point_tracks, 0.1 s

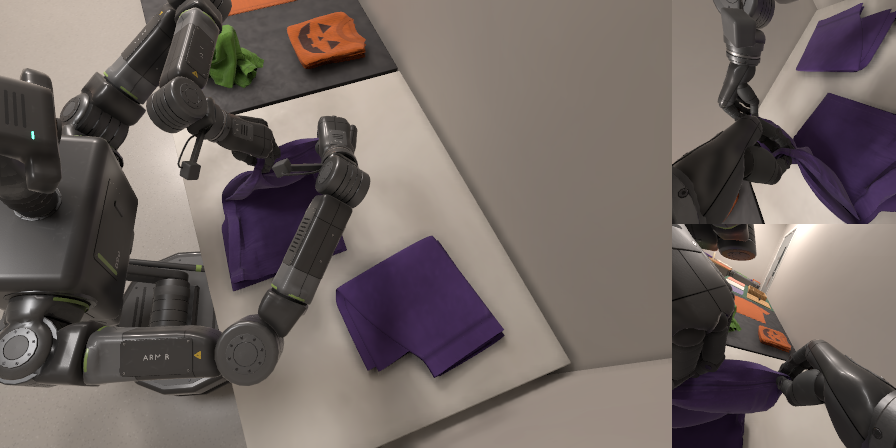R -29 -173 837, -16 1 99, 7 -100 2, 0, tips 18 50 120, 21 60 127, 4 53 124, -13 50 122, -28 52 110. L -163 -126 812, -7 25 97, -100 1 -8, 0, tips 15 -46 122, 26 -59 126, 4 -60 126, -13 -53 122, -27 -53 109. Base. Camera 1682, 2 -42 -91
0: (330.2, 129.3, 0.719)
1: (321.4, 147.6, 0.837)
2: (322.1, 138.4, 0.837)
3: (0.018, 0.050, 0.120)
4: (0.021, 0.060, 0.127)
5: (0.004, 0.053, 0.124)
6: (-0.013, 0.050, 0.122)
7: (-0.028, 0.052, 0.110)
10: (249.1, 135.9, 0.696)
11: (252.2, 162.6, 0.811)
12: (261.9, 162.6, 0.813)
13: (0.015, -0.046, 0.122)
14: (0.026, -0.059, 0.126)
15: (0.004, -0.060, 0.126)
16: (-0.013, -0.053, 0.122)
17: (-0.027, -0.053, 0.109)
base: (0.000, 0.000, 0.000)

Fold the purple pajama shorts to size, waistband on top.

0: (337.8, 151.9, 0.717)
1: (327.0, 163.8, 0.835)
2: (327.8, 154.5, 0.835)
3: (0.021, 0.074, 0.106)
4: (0.020, 0.035, 0.115)
5: (0.005, 0.045, 0.120)
10: (256.7, 158.3, 0.694)
11: (257.7, 180.1, 0.810)
12: (267.4, 180.0, 0.812)
13: (0.020, -0.074, 0.105)
14: (0.019, -0.037, 0.116)
15: (0.005, -0.047, 0.120)
16: (-0.013, -0.052, 0.122)
base: (0.000, 0.000, -0.001)
